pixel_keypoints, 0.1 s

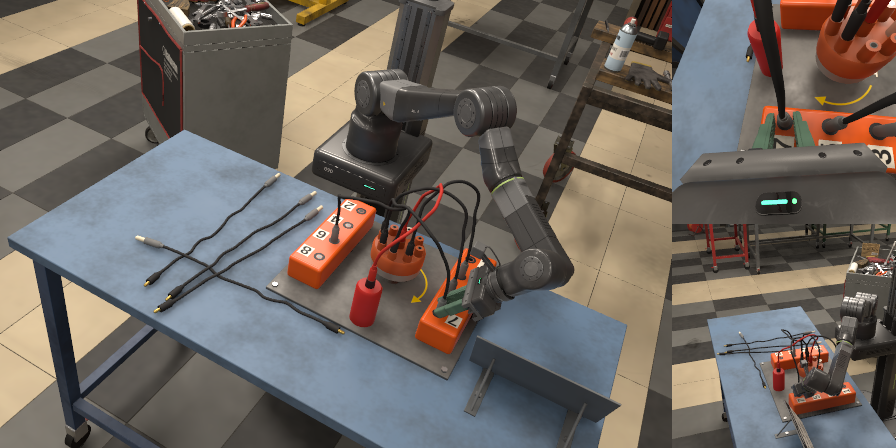R 222 171 1345, -71 38 59, 32 -57 76, 25. Base. Camera 1028, 14 -77 -62

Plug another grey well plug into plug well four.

R669583483617624484620603484 B500500500
